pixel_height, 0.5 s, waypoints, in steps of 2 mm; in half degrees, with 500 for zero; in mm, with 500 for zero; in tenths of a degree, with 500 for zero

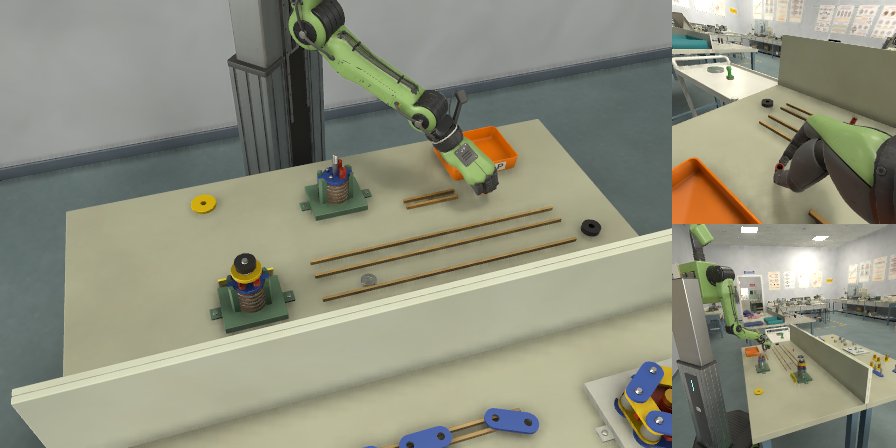R 314 913 993, 35 91 24, 56 0 -83, 1, tips 15 36 125, 16 60 125, 6 44 67, -10 41 60. Base. Camera 1749, -1 72 69, 100 1 0

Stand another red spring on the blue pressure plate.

R456172440498506501499t500504499i501495499m500500500r500500500 B500500500
